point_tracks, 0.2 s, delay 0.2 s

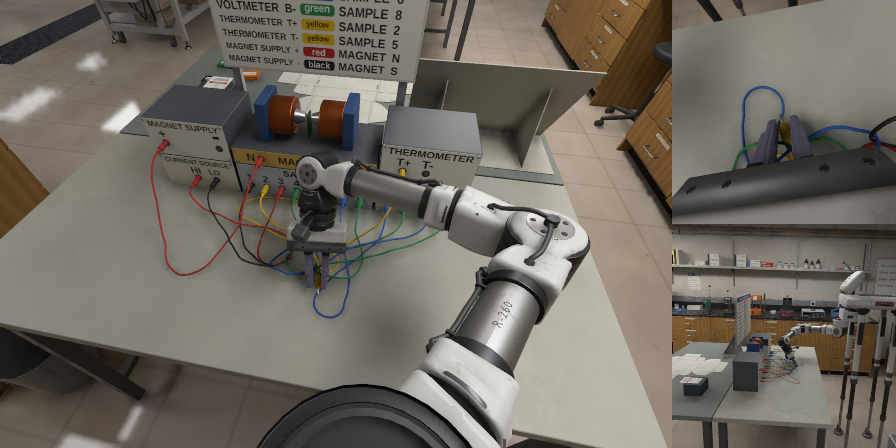R -38 116 669, -3 95 33, -100 -5 5, 18. Base. Head 12 49. Camera 599, 0 -66 -75
0: (316.7, 224.1, 0.630)
1: (325.3, 280.6, 0.668)
2: (306.8, 279.5, 0.670)
base: (0.000, 0.000, 0.000)
head: (0.209, 0.849)

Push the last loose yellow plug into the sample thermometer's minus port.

0: (317.4, 221.1, 0.639)
1: (325.8, 277.0, 0.677)
2: (307.6, 275.9, 0.679)
head: (0.211, 0.847)
